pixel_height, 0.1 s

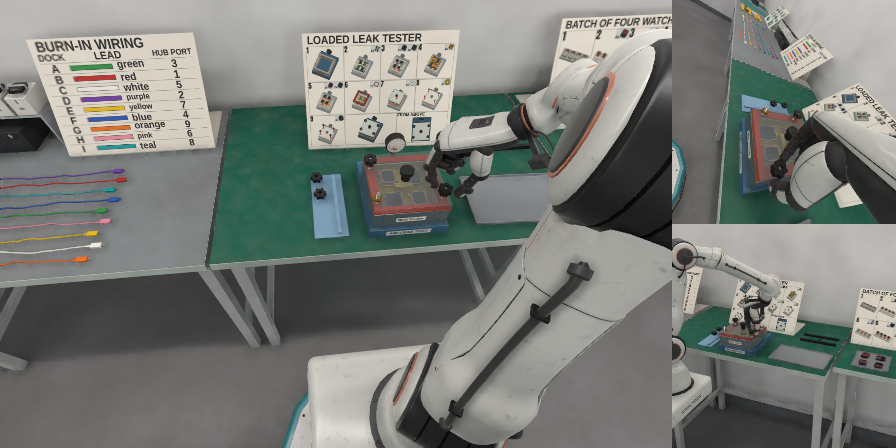R 250 553 508, -1 100 -1, -87 0 50, 19, tips 21 38 177, 22 94 178, 9 62 105, -14 58 93, -30 55 84. Base. Head -6 54. Camera 673, 0 81 59, 100 0 0

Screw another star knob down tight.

R446185121500500500498t500503500i500499500m500500500r500500500l500500500 B500500500 E500500
